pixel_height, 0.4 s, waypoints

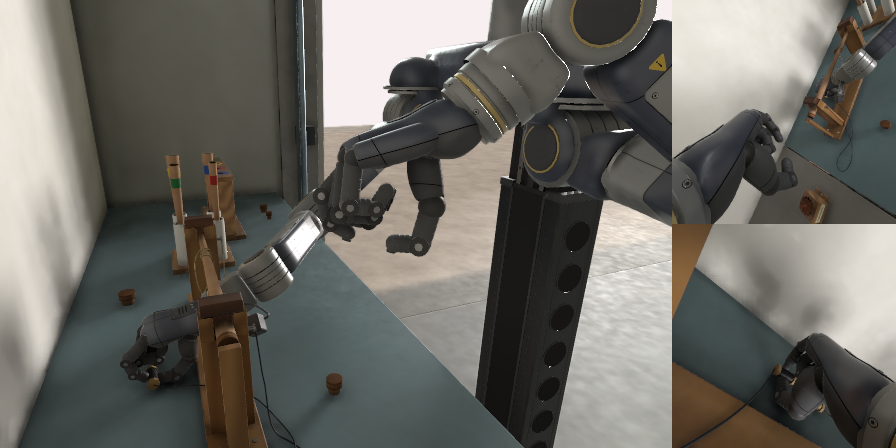R -283 442 547, -40 90 -14, -83 -42 -36, 2, tips 18 34 106, 18 57 108, 6 45 63, -10 43 56, -22 42 51. L 27 149 357, -20 97 -13, 95 16 -27, 15, tips 17 -26 106, 17 -68 108, 6 -43 74, -10 -40 66, -22 -39 60. Base. Camera 449, 0 33 94, 100 0 0

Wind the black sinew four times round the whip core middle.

R147376017497500507506t500495501i500504500m500499501r500499500l500500500 L367250300500500500501t500501500i500499500m500501499r500500500l500500500 B500500500
